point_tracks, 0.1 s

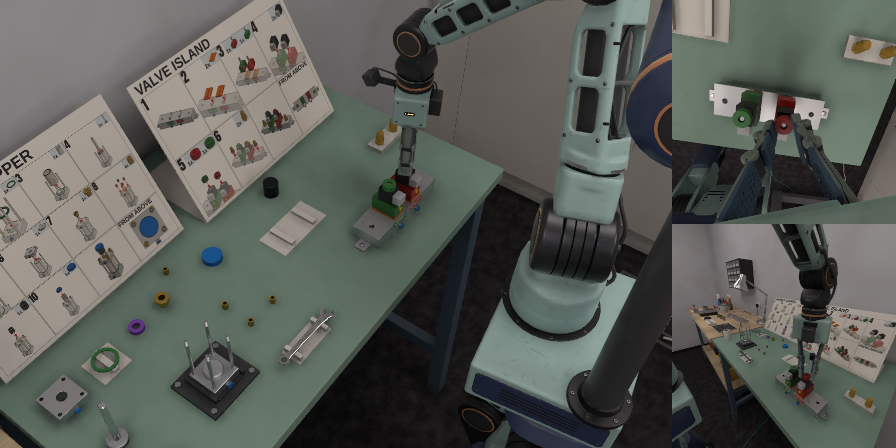R 134 -122 1437, 0 66 75, 20 -73 65, 24. Base. Camera 1115, 0 -66 -75
0: (410.7, 109.9, 1.347)
1: (404.2, 166.7, 1.423)
2: (407.4, 151.2, 1.451)
base: (0.000, 0.000, 0.000)

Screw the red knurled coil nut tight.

0: (410.8, 110.0, 1.347)
1: (400.0, 164.3, 1.427)
2: (411.6, 153.6, 1.447)
